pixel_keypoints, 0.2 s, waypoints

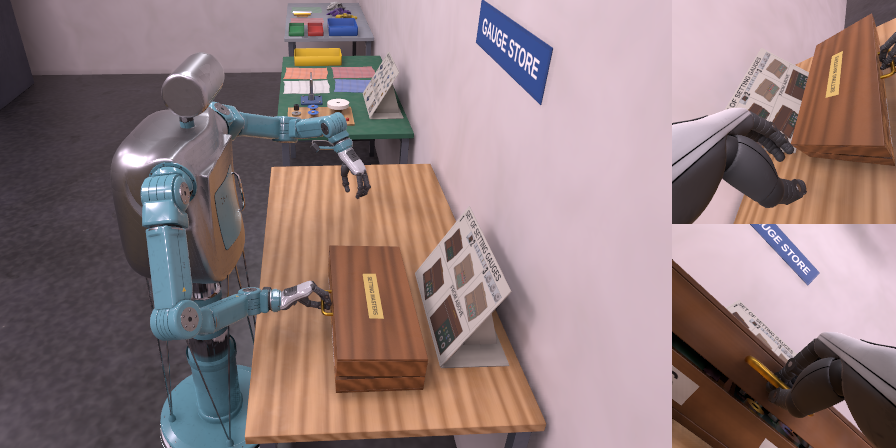R -24 232 1600, 80 48 35, 60 -69 -40, 0, tips 16 40 123, 25 47 125, 6 44 121. L 57 -106 1796, 0 84 54, -74 -36 57, 35, tips 15 -22 124, 24 -72 125, 6 -73 125. Base. Camera 1143, 0 -84 -53

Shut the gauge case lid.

R457592501488624502494615500t502524490i494487494m500497498 L517400500509445502524455499t500500500i500500500m500500500 B500500500
